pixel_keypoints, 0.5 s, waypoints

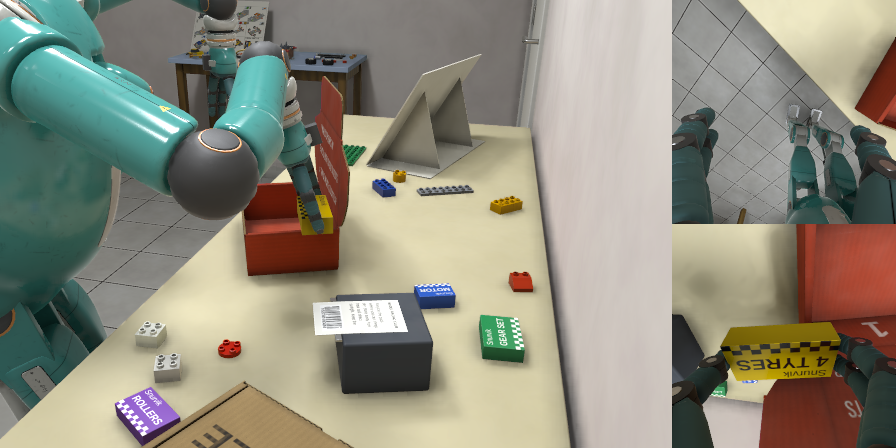R -36 -24 979, 29 86 42, -13 -40 91, 92, tips 0 -57 146, 12 52 147, -12 52 147. L -238 -234 1333, -1 92 40, 45 36 -82, 126, tips 0 75 145, 12 -74 147, -12 -74 147. Base. Camera 498, 1 -92 -40

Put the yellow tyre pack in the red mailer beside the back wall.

R448346641473449650466423624t500510501i500492501m500493501 L387254500401349500381328500t500500500i500501500m500500500 B500500500
